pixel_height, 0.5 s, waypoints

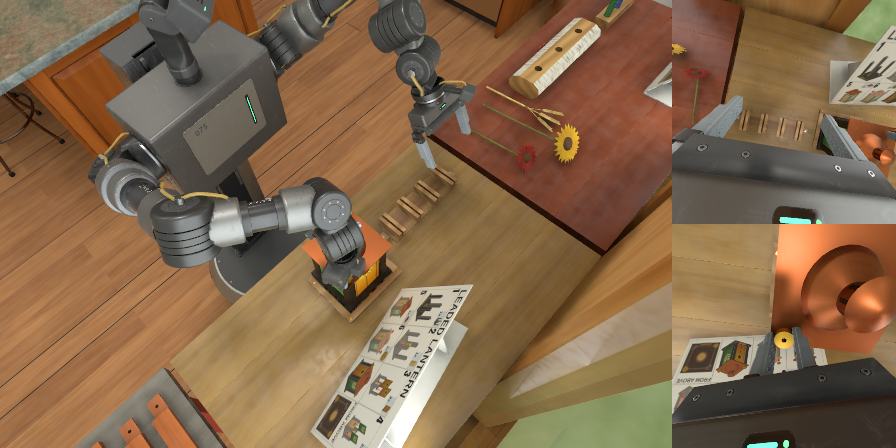R -56 945 360, 0 100 -1, 42 0 91, 25. L 180 798 604, 35 88 -31, -71 3 -71, 110. Base. Camera 1142, -7 88 46, 100 8 0

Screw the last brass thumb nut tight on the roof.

R345276198500518499515 L447145345 B500500500
